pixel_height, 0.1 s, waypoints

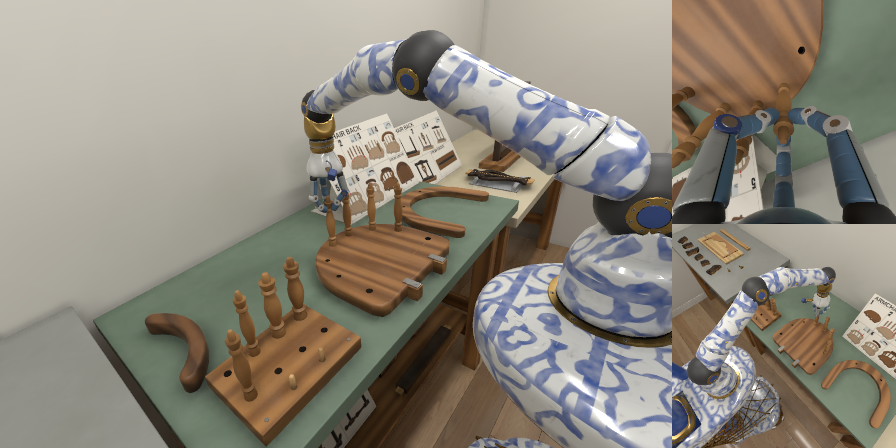R -56 381 819, 0 100 -1, -96 0 28, 13, tips 0 -15 146, 12 7 146, -13 7 146. Base. Camera 537, -4 47 88, 100 9 0

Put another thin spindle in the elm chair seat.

R328206153501499500505t500498500i503501500m498501500 B500500500
